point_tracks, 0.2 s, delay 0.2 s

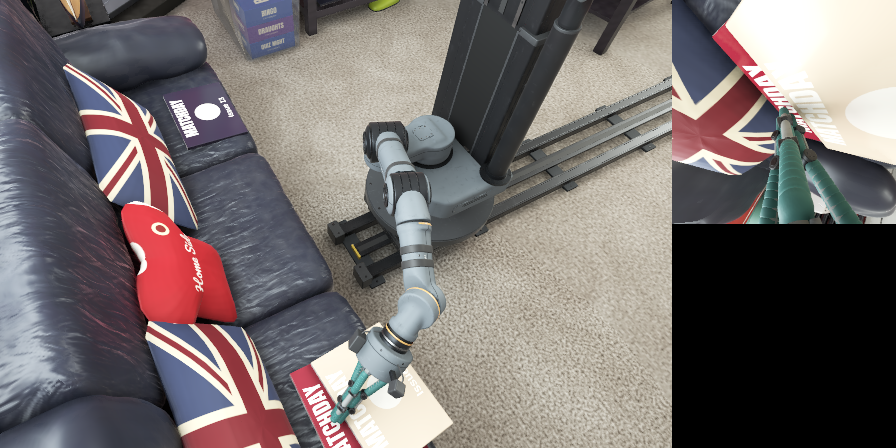R 3 395 915, -55 81 20, 44 7 90, 2. Base. Camera 1443, 1 -54 -84
0: (369.4, 371.2, 0.891)
1: (334.4, 416.2, 0.905)
2: (338.9, 412.8, 0.925)
base: (0.000, 0.000, 0.000)

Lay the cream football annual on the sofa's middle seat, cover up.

0: (372.1, 366.9, 0.874)
1: (336.6, 412.7, 0.889)
2: (340.9, 409.7, 0.907)
